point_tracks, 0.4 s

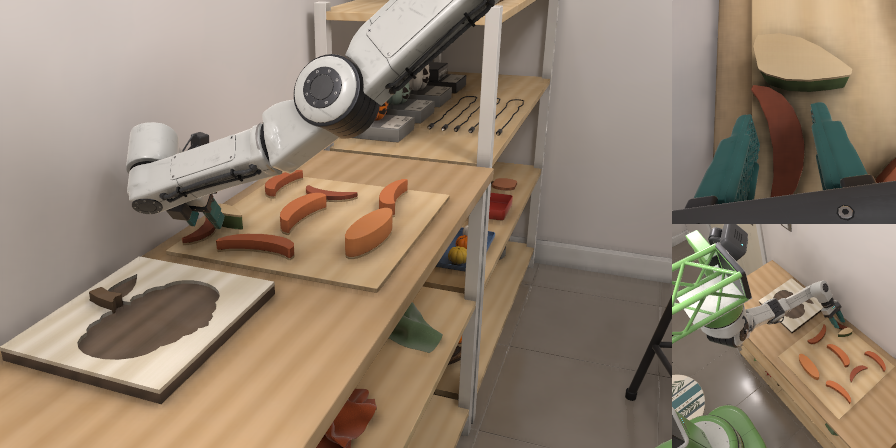R -241 -11 1309, 21 46 86, 95 10 -28, 41. Base. Camera 540, -2 -92 -39
0: (178.3, 184.2, 1.205)
1: (189.3, 215.7, 1.317)
2: (219.4, 218.9, 1.300)
base: (0.000, 0.000, 0.000)

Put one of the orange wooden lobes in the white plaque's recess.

0: (178.3, 188.2, 1.207)
1: (189.9, 219.4, 1.319)
2: (218.6, 222.5, 1.303)
